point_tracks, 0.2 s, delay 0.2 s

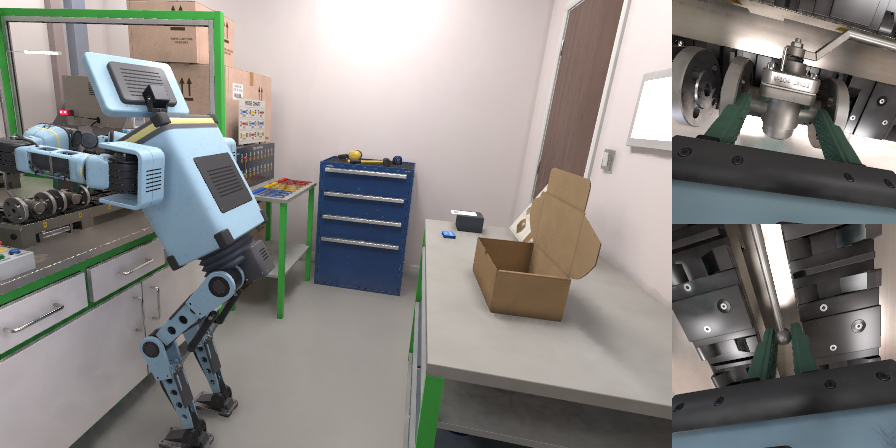R -1086 -153 1743, -9 99 10, -97 -11 20, 17. L -1037 -128 1535, -21 93 29, 22 -24 94, 73. Base. Camera 485, 6 -96 -26
0: (87.7, 160.4, 1.731)
1: (90.6, 188.4, 1.739)
2: (83.4, 187.6, 1.746)
10: (66.6, 159.2, 1.501)
11: (76.3, 187.8, 1.579)
12: (55.4, 191.7, 1.491)
base: (0.000, 0.000, 0.000)

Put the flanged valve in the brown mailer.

0: (86.0, 151.7, 1.721)
1: (90.2, 179.5, 1.727)
2: (85.0, 179.6, 1.733)
10: (62.8, 143.3, 1.484)
11: (79.1, 172.8, 1.578)
12: (49.8, 177.4, 1.456)
